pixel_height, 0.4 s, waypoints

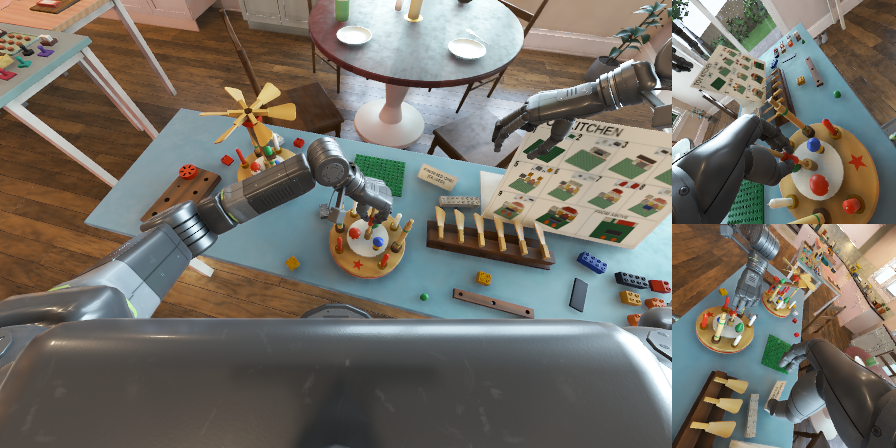R 378 373 375, 0 100 0, -91 0 42, 51, tips 15 14 124, 24 79 125, 6 80 125, -10 40 66, -21 39 60. L 90 540 301, 1 100 2, -100 1 2, 5, tips 15 -37 124, 23 -57 125, 6 -58 125, -10 -43 56, -22 -42 51. Base. Head 0 62. Camera 705, 0 88 47, 100 0 0

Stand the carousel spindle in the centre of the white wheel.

R515148332500500500501t500500500i500500500r500500499l500500500 L369220151500500501495t501490497i499505499m500505498r500501500l501500500
